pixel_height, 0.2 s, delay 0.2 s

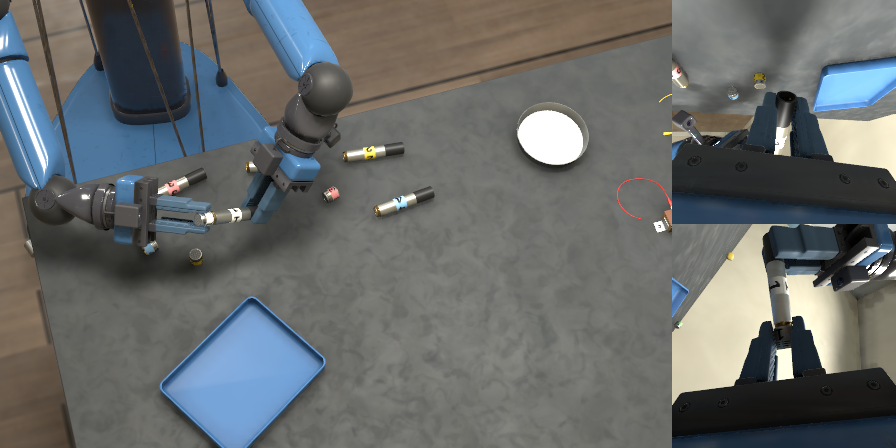R -138 1411 681, 98 -12 -17, 5 -62 78, 19. L -58 1451 715, -44 76 -48, 55 -19 -81, 19. Base. Camera 1553, 4 90 43, 100 -4 0

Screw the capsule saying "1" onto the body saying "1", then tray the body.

R201216141502501501481 L256209103500500500481 B500500500
